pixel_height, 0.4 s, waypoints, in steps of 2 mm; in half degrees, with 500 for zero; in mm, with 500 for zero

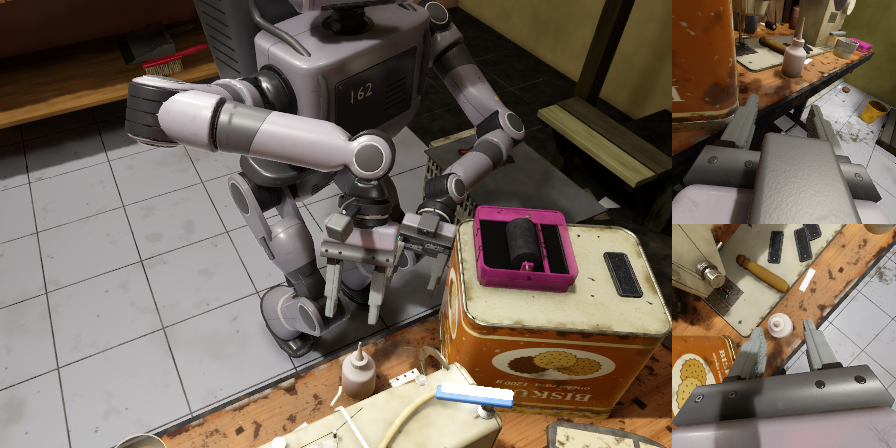R 19 603 443, -11 85 -52, -98 1 22, 47. L 119 716 582, -39 16 -91, -92 0 39, 63. Camera 1530, 0 71 71, 100 1 0

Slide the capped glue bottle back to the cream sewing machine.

R346285473500500500500 L409280407
